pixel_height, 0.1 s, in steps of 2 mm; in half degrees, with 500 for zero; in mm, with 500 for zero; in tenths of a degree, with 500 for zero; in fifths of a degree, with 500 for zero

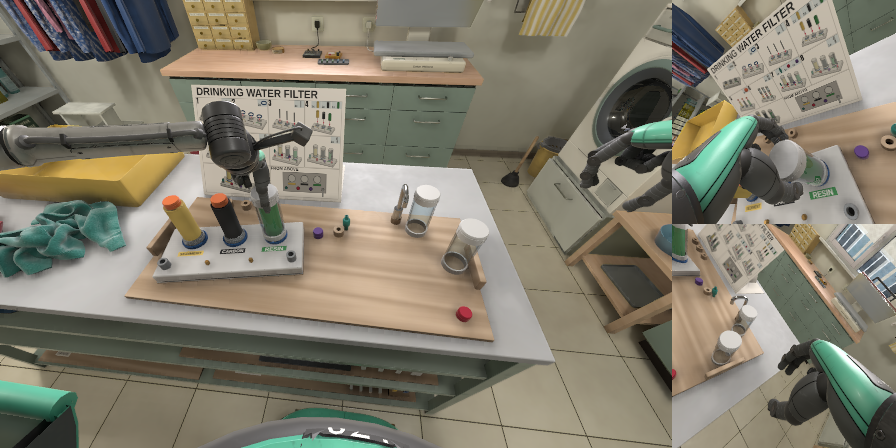R 428 261 309, 0 100 2, -39 -2 92, 44, tips 15 17 124, 24 76 125, 7 76 126, -10 40 66, -21 39 60. L -155 362 420, 2 100 1, 28 0 -96, 64, tips 15 -7 124, 24 -86 125, 7 -86 126, -10 -41 66, -21 -39 60. Base. Head 7 45. Camera 1392, 0 74 68, 100 1 0

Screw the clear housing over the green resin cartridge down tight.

R611190565500500500501t500499500m500500500r500500500l500499500 L263194515499448501501t500500500i500501500m500501500r500500499l500500500 B500500500
